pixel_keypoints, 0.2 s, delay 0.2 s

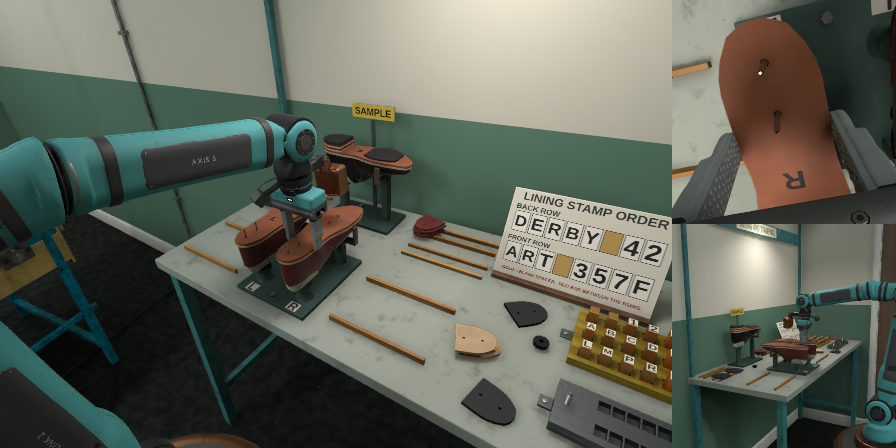R -69 31 830, 8 85 53, -81 -26 53, 66. Camera 611, -7 -85 -52

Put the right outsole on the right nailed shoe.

R461454509481534512456520504
